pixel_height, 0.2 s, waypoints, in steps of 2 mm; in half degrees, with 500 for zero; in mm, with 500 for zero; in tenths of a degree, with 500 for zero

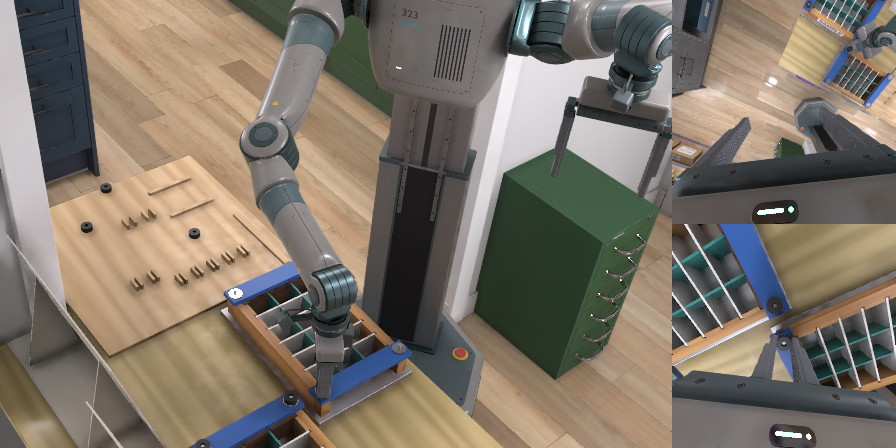R 73 1368 1133, 0 100 0, -7 0 100, 25. L 489 866 1171, 0 100 0, -96 0 28, 128. Base. Camera 2320, 5 65 76, 100 -7 0

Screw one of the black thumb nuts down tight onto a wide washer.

R322384476500500500492 L598177727500500500500 B500500500
